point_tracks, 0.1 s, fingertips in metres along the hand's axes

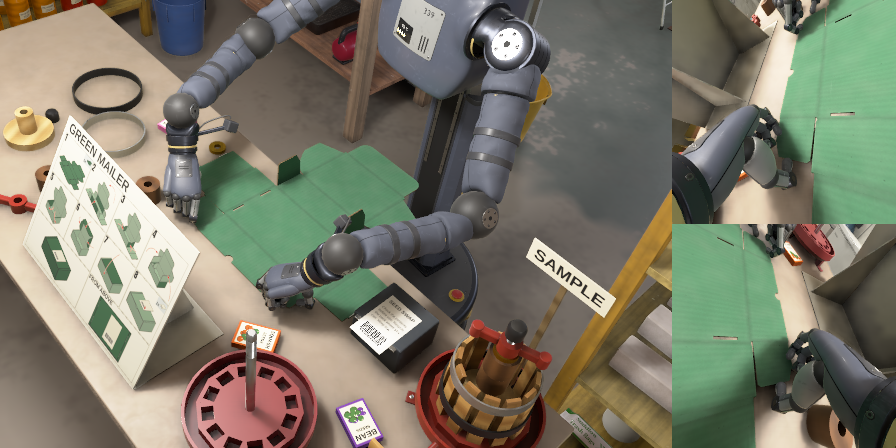R -311 -28 1555, -11 65 75, 13 76 -64, 24, tips 14 18 108, 17 71 107, 7 43 75, -10 40 66, -22 39 60. L -99 155 1413, -6 69 73, 98 20 -10, 24, tips 14 -18 108, 17 -71 106, 6 -43 74, -10 -40 66, -21 -39 59. Base. Camera 1140, 10 -68 -73
0: (189.3, 171.3, 1.465)
1: (192.0, 202.5, 1.569)
2: (192.0, 217.6, 1.541)
3 thumb: (0.014, 0.018, 0.108)
4 index: (0.017, 0.071, 0.107)
5 middle: (0.007, 0.043, 0.075)
6 ring: (-0.010, 0.040, 0.066)
7 little: (-0.022, 0.039, 0.060)
10: (285.4, 262.2, 1.325)
11: (295.4, 303.8, 1.410)
12: (273.9, 299.1, 1.415)
13 thumb: (0.014, -0.018, 0.108)
14 index: (0.017, -0.071, 0.106)
15 middle: (0.006, -0.043, 0.074)
16 ring: (-0.010, -0.040, 0.066)
17 little: (-0.021, -0.039, 0.059)
base: (0.000, 0.000, 0.000)

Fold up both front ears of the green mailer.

0: (191.5, 177.1, 1.445)
1: (194.2, 201.9, 1.556)
2: (194.3, 217.9, 1.534)
3 thumb: (0.020, 0.022, 0.105)
4 index: (0.016, 0.073, 0.108)
7 little: (-0.021, 0.039, 0.060)
10: (273.6, 255.8, 1.326)
11: (291.8, 297.7, 1.407)
12: (271.6, 295.2, 1.416)
13 thumb: (0.018, -0.022, 0.106)
14 index: (0.016, -0.073, 0.108)
15 middle: (0.006, -0.044, 0.074)
16 ring: (-0.010, -0.041, 0.066)
17 little: (-0.022, -0.038, 0.060)
